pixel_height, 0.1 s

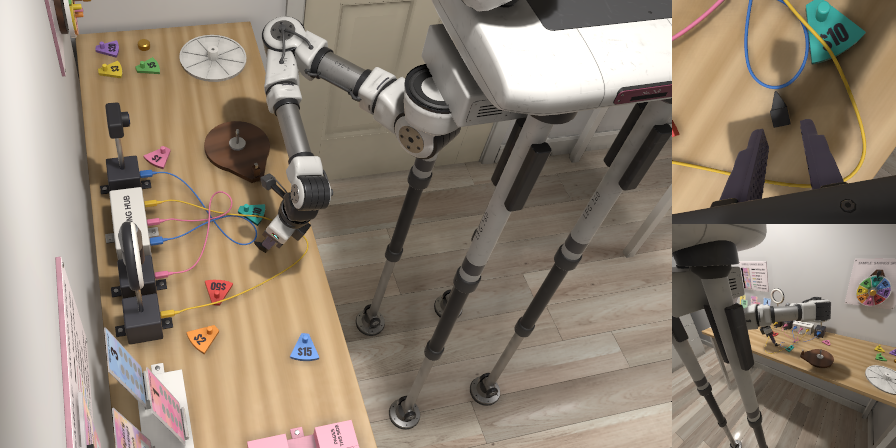R 15 1355 974, -29 94 18, 50 -1 87, 30. Camera 1408, 9 79 60, 99 -11 0

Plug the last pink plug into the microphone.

R269241035
